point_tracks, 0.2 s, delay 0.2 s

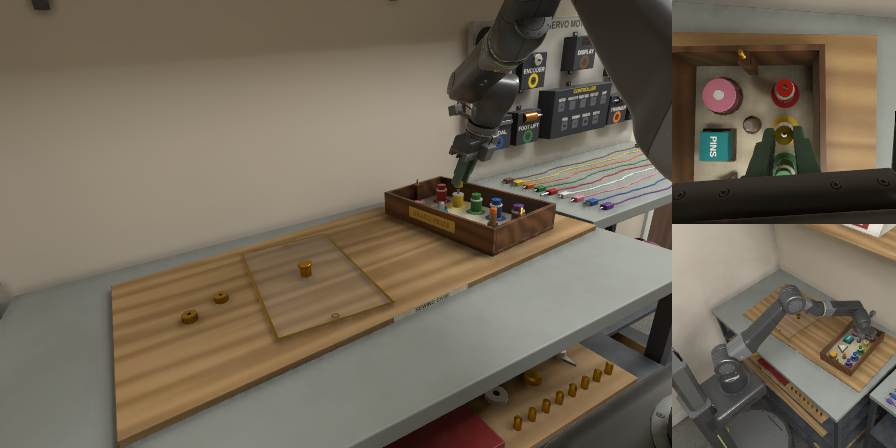R 308 -111 958, -14 76 63, 80 -29 52, 19. Base. Camera 381, -9 -92 -38
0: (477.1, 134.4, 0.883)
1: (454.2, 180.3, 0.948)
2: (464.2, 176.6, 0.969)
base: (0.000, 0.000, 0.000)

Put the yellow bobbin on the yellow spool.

0: (476.6, 140.0, 0.887)
1: (454.7, 184.9, 0.954)
2: (463.0, 181.8, 0.971)
